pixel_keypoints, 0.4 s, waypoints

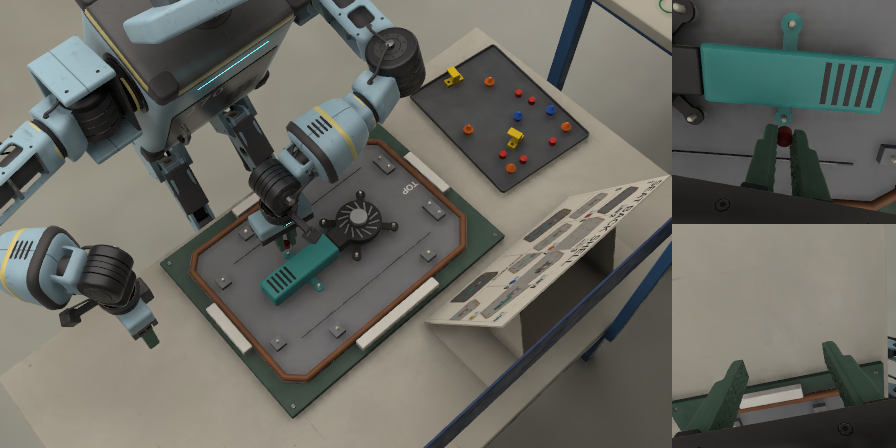R -344 177 1402, 3 49 87, -66 -65 39, 70. L -98 34 1558, 3 48 87, -84 49 -24, 14. Base. Camera 1438, -3 -48 -87

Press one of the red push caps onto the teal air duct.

R286608500 L443481503445530504453522502 B500500500
